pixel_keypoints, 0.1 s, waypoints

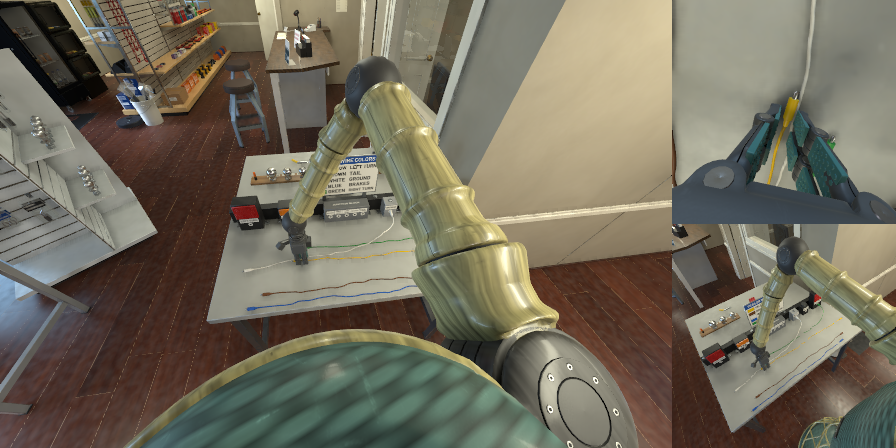R -145 147 977, 0 67 74, -10 -74 66, 20. Base. Camera 842, 0 -68 -74

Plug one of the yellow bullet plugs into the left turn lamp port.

R462524502465553508465547495 B500500500
